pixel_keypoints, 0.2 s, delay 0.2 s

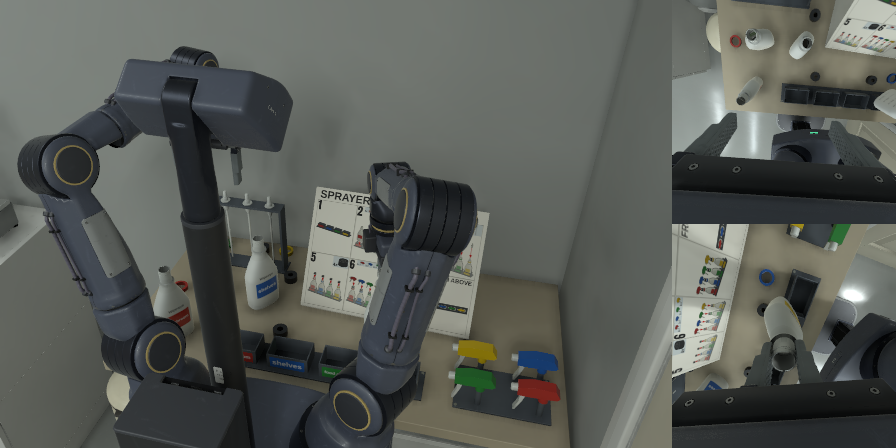R 98 107 1213, 0 82 57, 15 56 -82, 25. L -256 -100 1227, 1 82 57, 97 13 -20, 110. Base. Camera 1891, -1 -82 -57

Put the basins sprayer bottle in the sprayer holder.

R560515482559584475556593492 L366344500403430500344419500 B500500500
